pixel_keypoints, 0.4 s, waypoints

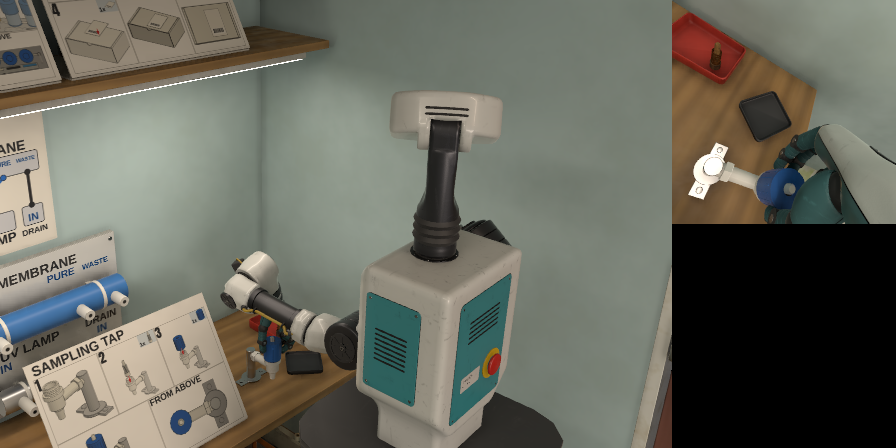R -147 284 1821, -25 94 24, 76 4 65, 36, tips 13 21 124, 24 71 125, 6 72 125, -10 43 56, -22 42 51. Base. Camera 1902, 3 -91 -40

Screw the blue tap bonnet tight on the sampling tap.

R450619488428677509445686490t503518496i498492498m500492497r500500500l500500500 B499500500
